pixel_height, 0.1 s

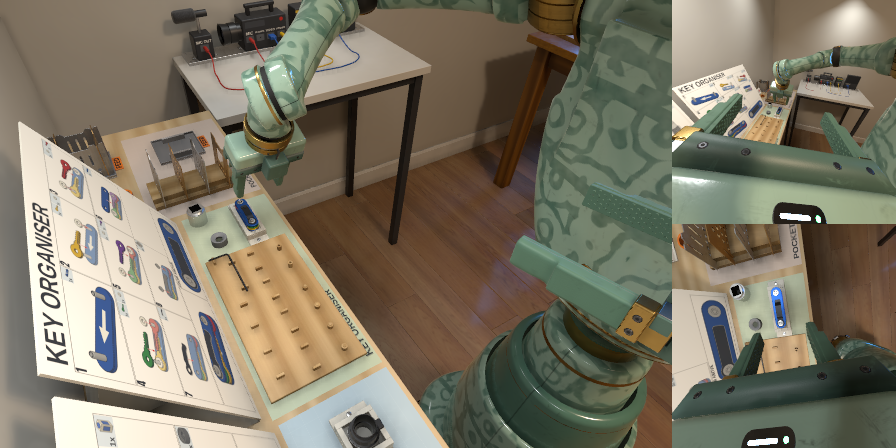R -124 452 575, -24 92 30, 84 5 53, 60. L 179 223 236, -67 7 74, 74 12 66, 110. Base. Camera 577, 1 69 73, 100 -1 0

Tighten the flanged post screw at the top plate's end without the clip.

R260179131508485503500 L570224354
